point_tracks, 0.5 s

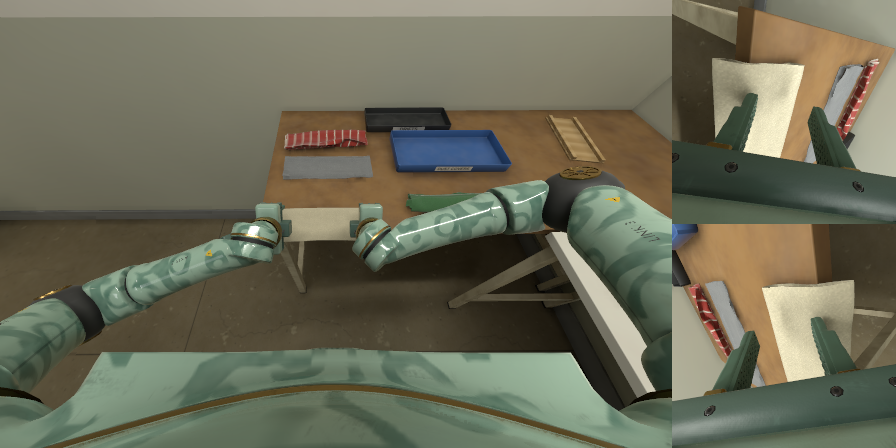R 78 -13 598, 1 -25 97, 2 97 25, 53. L -148 -13 599, 0 -23 97, 1 -97 -23, 52. Base. Head 0 58. Camera 546, 0 -53 -85
0: (370.3, 230.6, 0.482)
1: (364.2, 204.5, 0.589)
2: (363.9, 231.2, 0.607)
10: (266.5, 230.0, 0.482)
11: (279.0, 204.8, 0.590)
12: (280.4, 231.2, 0.607)
base: (0.000, 0.000, 0.000)
head: (0.002, 1.012)

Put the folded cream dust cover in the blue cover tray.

0: (370.8, 271.8, 0.476)
1: (365.1, 229.2, 0.565)
2: (364.0, 251.2, 0.598)
10: (265.5, 271.3, 0.477)
11: (276.3, 229.3, 0.566)
12: (279.1, 251.5, 0.599)
head: (0.003, 1.012)
